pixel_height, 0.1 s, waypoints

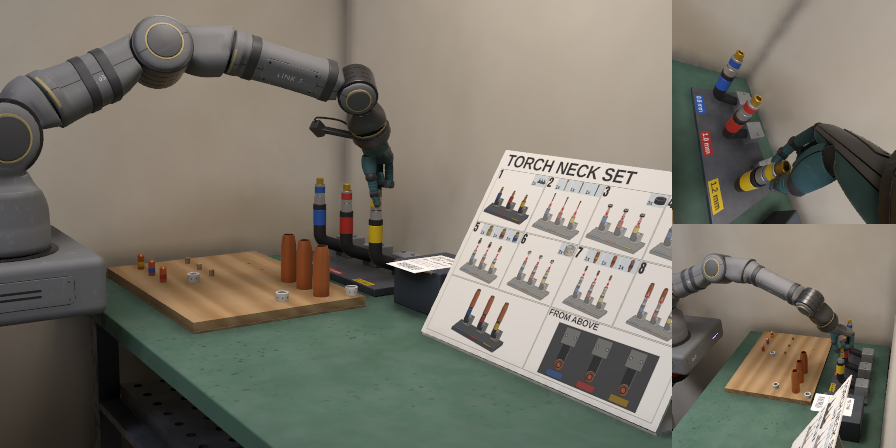R 74 236 1527, 1 100 -2, 48 2 88, 5, tips 7 26 105, 19 49 106, 6 37 59. Base. Camera 396, 0 18 98, 100 -1 0

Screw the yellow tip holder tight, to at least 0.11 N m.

R376198161500500500496t509512496i496489495m500500499 B500500500
